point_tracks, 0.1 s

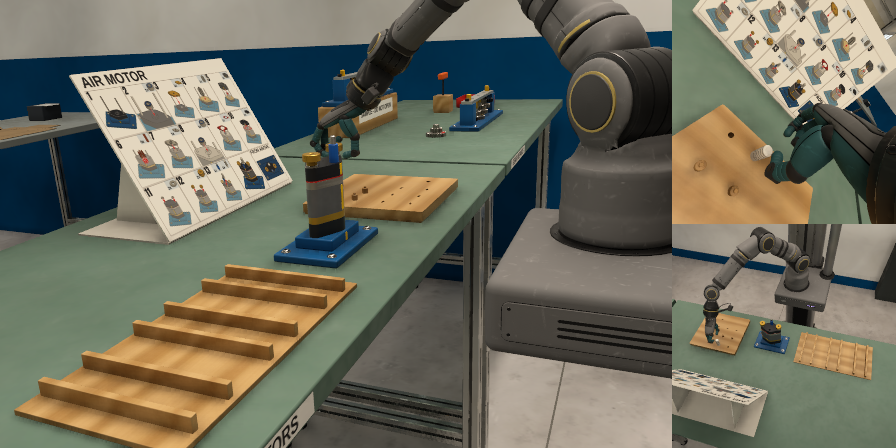R 1 -119 1186, 5 96 29, -91 -7 40, 15, tips 14 20 90, 14 59 92, 5 37 62. Base. Camera 306, -5 -96 -29
0: (332.2, 93.3, 1.151)
1: (344.5, 159.2, 1.179)
2: (327.1, 158.6, 1.193)
3: (0.014, 0.020, 0.090)
4: (0.014, 0.059, 0.092)
5: (0.005, 0.037, 0.062)
base: (0.000, 0.000, 0.000)

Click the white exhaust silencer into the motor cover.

0: (332.5, 96.8, 1.153)
1: (344.7, 162.6, 1.181)
2: (327.5, 161.9, 1.195)
4: (0.014, 0.059, 0.091)
